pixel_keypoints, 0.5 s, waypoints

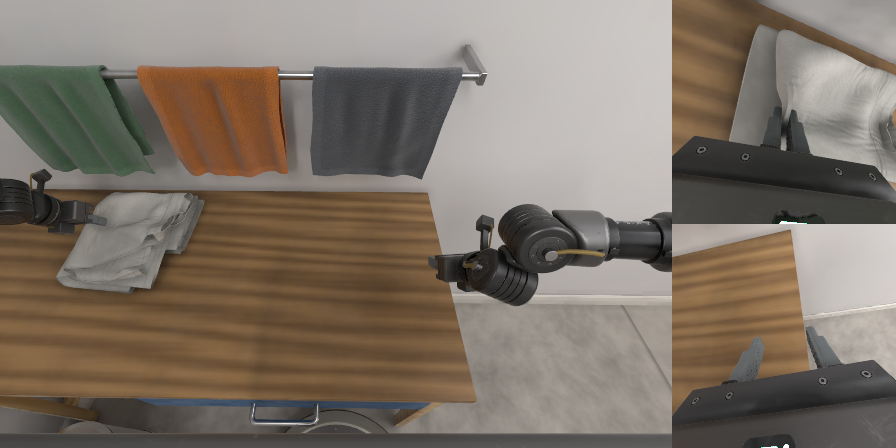R 250 82 685, -4 0 100, 100 -6 4, 60. L -623 -6 801, 9 17 98, 99 -9 -8, 8. Base. Head 0 52. Camera 1521, 0 -61 -79

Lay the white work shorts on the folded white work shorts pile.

R636565500 L213486511262498511254499509 B500500500
